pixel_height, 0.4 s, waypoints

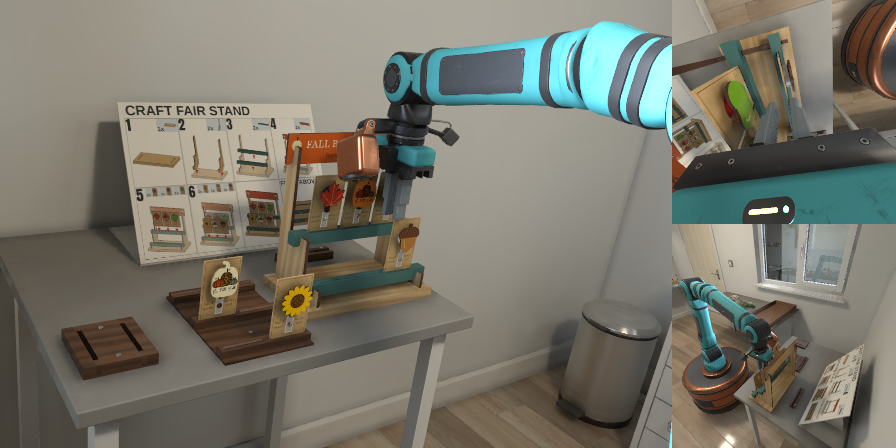R 145 351 1093, 0 100 0, 57 0 -82, 18. Camera 518, 4 33 94, 99 -13 0

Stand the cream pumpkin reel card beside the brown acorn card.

R326210180503499502500
